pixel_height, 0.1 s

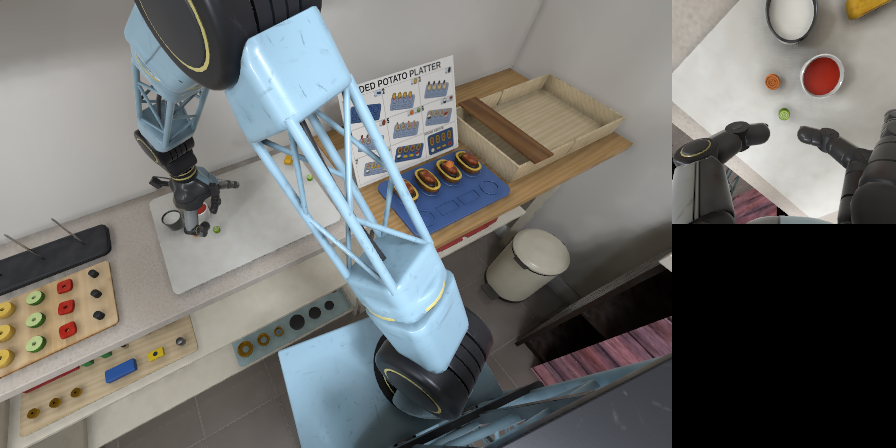R -348 695 503, 0 100 0, 17 0 99, 33, tips 0 -29 158, 30 125 156, 0 27 160, -30 124 157. Camera 761, 0 82 57, 100 0 0

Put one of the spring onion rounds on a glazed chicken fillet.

R210219062500500500499t500500500i500500500m500500500r500500500
